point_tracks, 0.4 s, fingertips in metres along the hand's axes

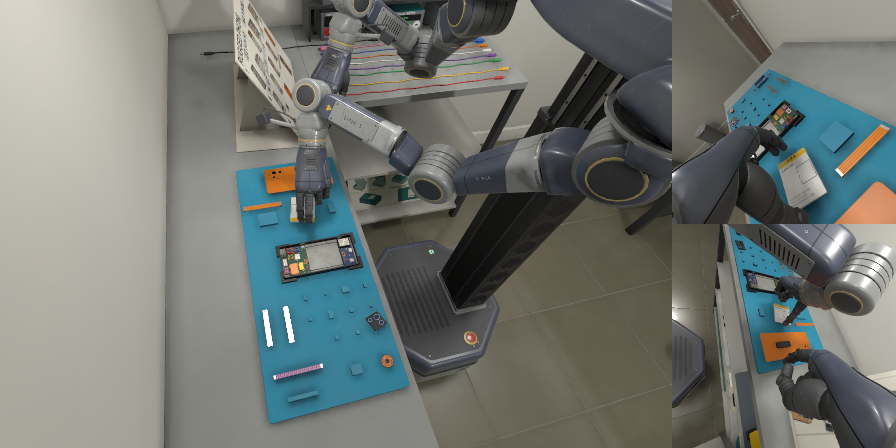R 2 -301 928, 5 43 90, -51 79 -35, 0, tips 33 78 94, 28 109 121, 5 40 64, -10 37 59, -22 38 55. L -72 -52 852, -6 57 82, -3 -82 57, 80, tips 15 1 125, 23 -94 126, 6 -95 125, -10 -41 65, -22 -39 59. Base. Camera 1518, 5 -57 -82
0: (333.0, 66.5, 0.820)
1: (337.6, 102.4, 0.932)
2: (333.6, 107.7, 0.925)
3 thumb: (0.033, 0.078, 0.094)
4 index: (0.028, 0.109, 0.121)
5 middle: (0.005, 0.040, 0.064)
6 ring: (-0.010, 0.037, 0.059)
7 little: (-0.022, 0.038, 0.055)
10: (303.7, 164.7, 0.754)
11: (304.6, 184.6, 0.881)
12: (304.0, 218.2, 0.823)
13 thumb: (0.015, 0.001, 0.125)
14 index: (0.023, -0.094, 0.126)
15 middle: (0.006, -0.095, 0.125)
16 ring: (-0.010, -0.041, 0.065)
17 little: (-0.022, -0.039, 0.059)
base: (0.000, 0.000, 0.000)

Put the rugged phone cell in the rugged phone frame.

3 thumb: (0.033, 0.078, 0.095)
7 little: (-0.022, 0.037, 0.055)
10: (300.9, 169.2, 0.762)
11: (302.2, 188.3, 0.889)
12: (301.4, 221.9, 0.832)
13 thumb: (0.015, 0.000, 0.125)
14 index: (0.023, -0.095, 0.126)
16 ring: (-0.010, -0.041, 0.066)
17 little: (-0.021, -0.039, 0.059)
